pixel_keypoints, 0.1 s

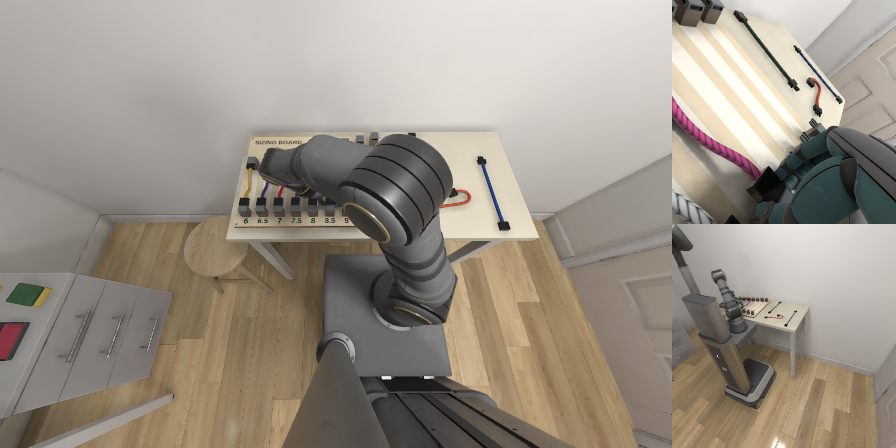R -17 -61 647, 0 41 91, 100 -8 3, 21, tips 13 22 104, 16 56 105, 4 56 105. Base. Head 0 66. Camera 1415, 0 -41 -91

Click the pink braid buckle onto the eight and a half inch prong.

R492430501484468500501466501t500499500i499502500m500502500 B500500500
